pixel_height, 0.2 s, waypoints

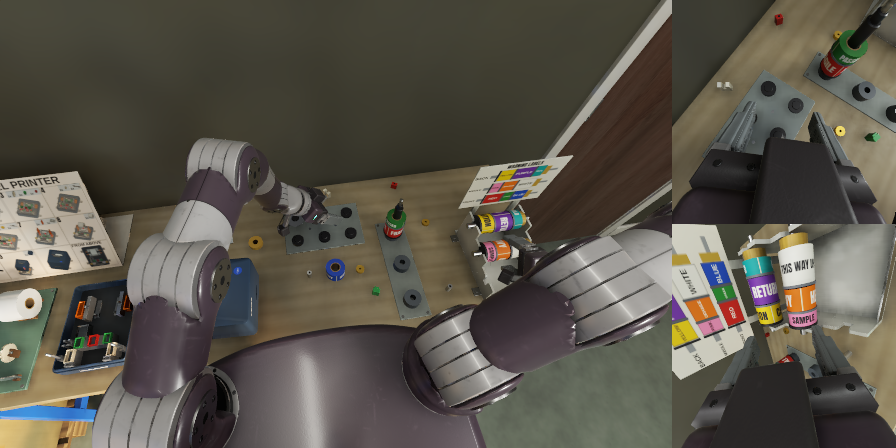R 437 734 372, -6 64 77, 11 77 -63, 74. L -20 766 531, 56 75 36, 53 1 -85, 75. Base. Camera 906, 0 85 53, 100 0 0

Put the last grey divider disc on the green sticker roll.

R508253172500500500500 L311208130500504501500 B500500501
